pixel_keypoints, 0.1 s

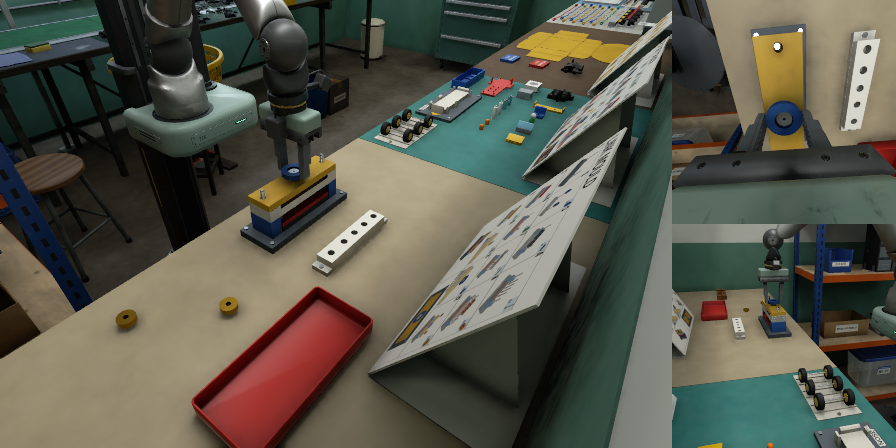R -83 -110 773, 0 78 62, 79 38 -48, 46. Camera 516, 0 -78 -63

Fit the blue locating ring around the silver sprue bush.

R452330504447411501468425507
